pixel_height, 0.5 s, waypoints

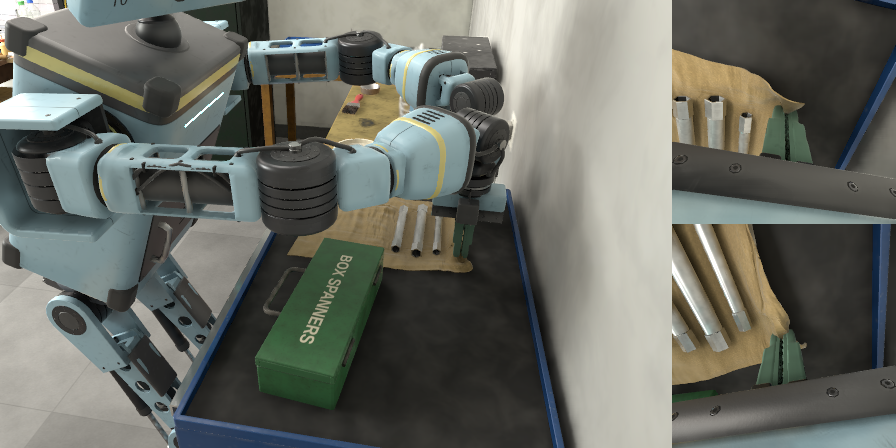R 216 513 735, 1 100 1, 97 -1 -22, 2. L 251 513 893, 1 100 1, 97 -1 -23, 2. Base. Camera 545, 0 53 85, 100 0 0

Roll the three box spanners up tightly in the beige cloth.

R425235050500500500498 L432190050500500500498
